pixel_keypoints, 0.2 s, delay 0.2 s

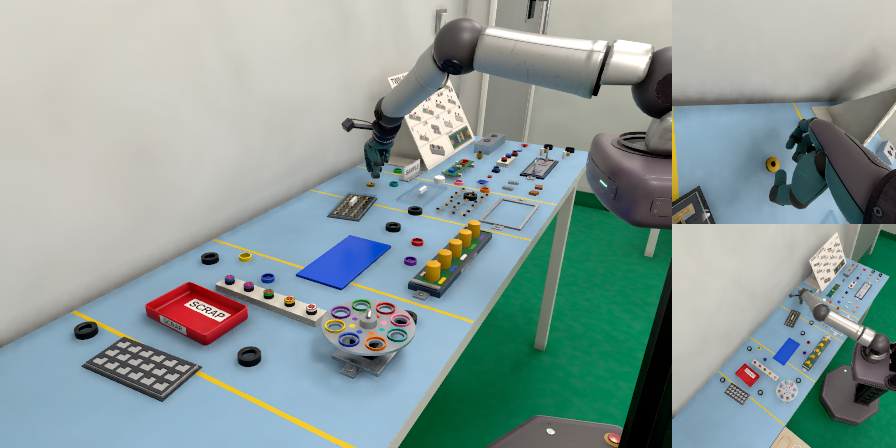R 100 -134 1509, 0 91 41, -16 -40 90, 20, tips 16 23 106, 17 72 107, 6 44 75, -10 40 66, -22 39 60. Base. Camera 517, 0 -91 -41

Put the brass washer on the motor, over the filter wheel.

R536366499536432496533424501t500500500i500500500m500500499r500500499l500500499
